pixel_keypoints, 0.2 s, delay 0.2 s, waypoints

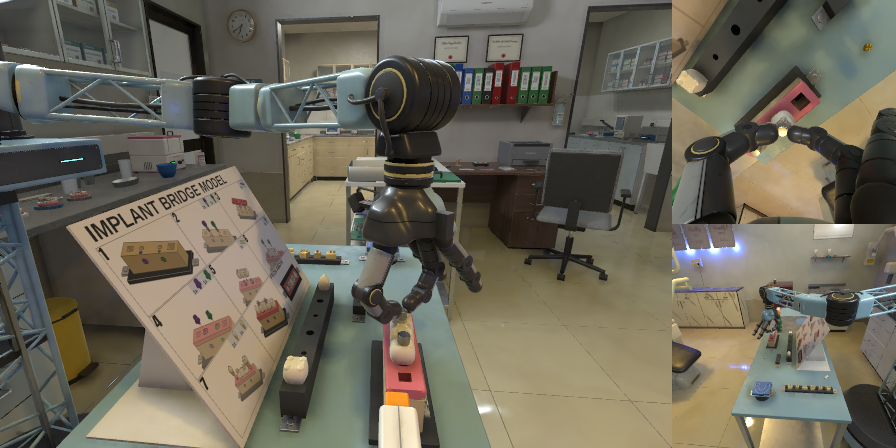R 91 119 491, 1 96 29, 79 -19 58, 10, tips 0 -19 158, 30 121 160, 0 14 161, -30 124 157. Camera 1224, -1 -96 -29

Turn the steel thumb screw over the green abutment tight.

R569505500558632511571628489t500503498i500496504m500497497r500492506
